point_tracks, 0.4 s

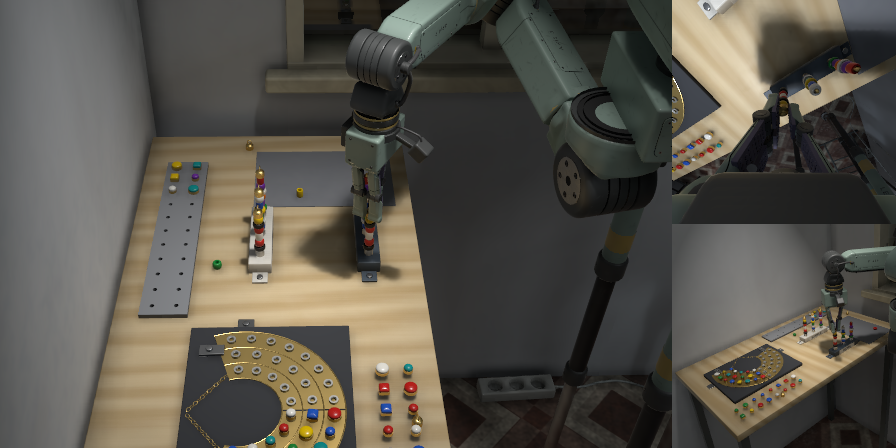R 53 -29 1282, -2 76 65, 50 -56 66, 11. Camera 1731, 2 -76 -65
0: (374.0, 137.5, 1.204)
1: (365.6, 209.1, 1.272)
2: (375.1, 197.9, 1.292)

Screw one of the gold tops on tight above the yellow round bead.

0: (374.0, 137.5, 1.204)
1: (363.9, 204.1, 1.281)
2: (377.0, 202.9, 1.283)
